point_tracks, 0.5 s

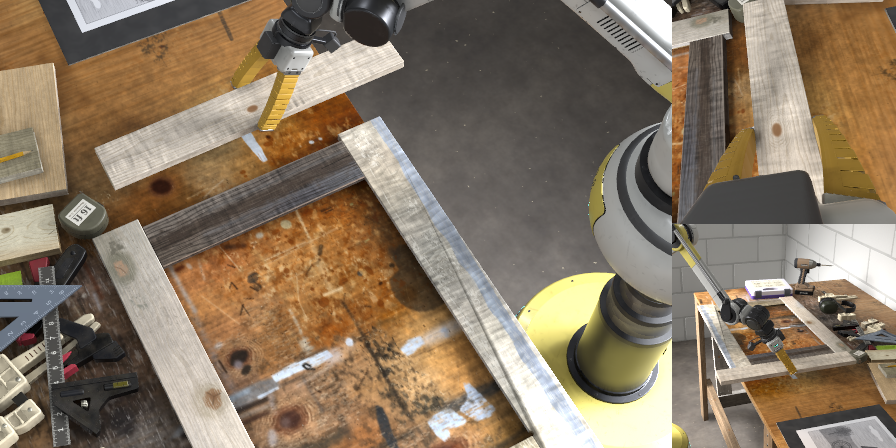R -148 -207 1962, -45 65 61, -47 -76 45, 83. Camera 1639, 1 -51 -86
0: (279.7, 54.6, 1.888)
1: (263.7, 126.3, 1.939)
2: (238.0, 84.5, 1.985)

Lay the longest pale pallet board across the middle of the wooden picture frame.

0: (279.8, 45.2, 1.868)
1: (262.0, 115.8, 1.920)
2: (238.5, 77.7, 1.962)
